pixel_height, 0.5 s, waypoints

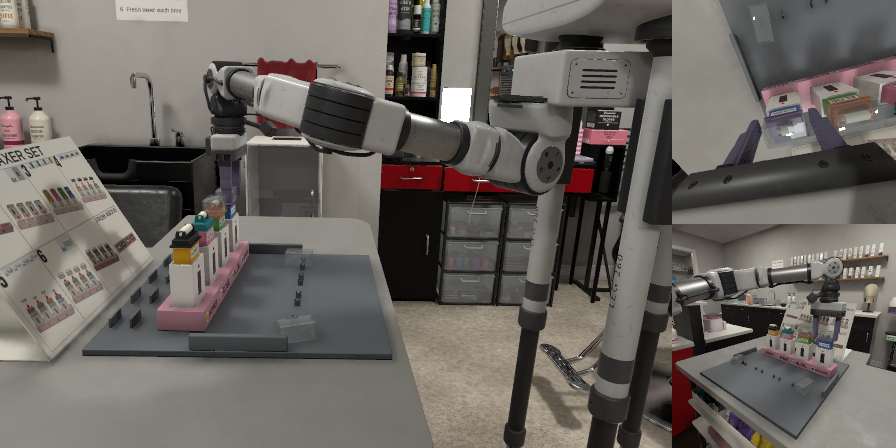R -208 219 1027, 0 100 0, -3 0 -100, 66. Base. Camera 379, 1 26 96, 100 -2 0

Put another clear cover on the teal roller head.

R232180185500500501499 B500500500
